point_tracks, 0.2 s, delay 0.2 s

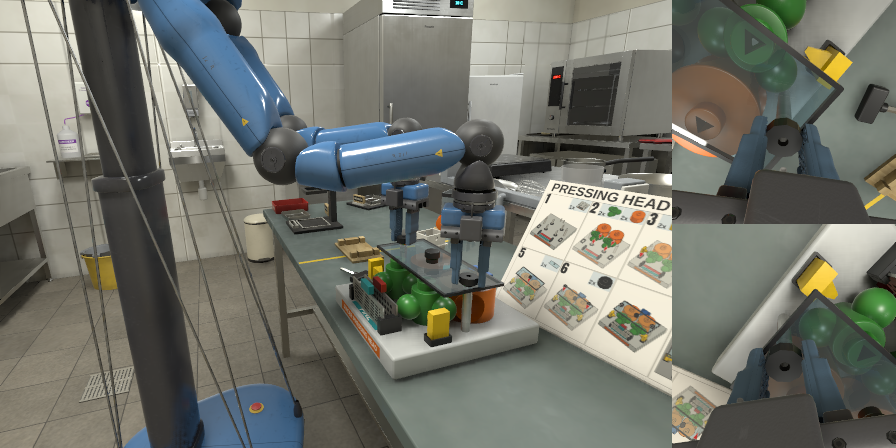R 227 90 668, 3 96 28, -93 -7 37, 31. L 153 29 884, 3 96 27, -69 -18 70, 30. Base. Camera 1208, -3 -96 -28
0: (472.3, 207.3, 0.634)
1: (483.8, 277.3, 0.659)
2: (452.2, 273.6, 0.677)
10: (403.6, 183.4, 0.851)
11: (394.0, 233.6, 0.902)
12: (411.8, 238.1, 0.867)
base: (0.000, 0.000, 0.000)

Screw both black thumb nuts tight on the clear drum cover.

0: (472.5, 207.0, 0.634)
1: (480.5, 277.4, 0.657)
2: (455.7, 273.0, 0.678)
10: (403.7, 183.5, 0.852)
11: (396.5, 233.8, 0.901)
12: (409.3, 238.0, 0.869)
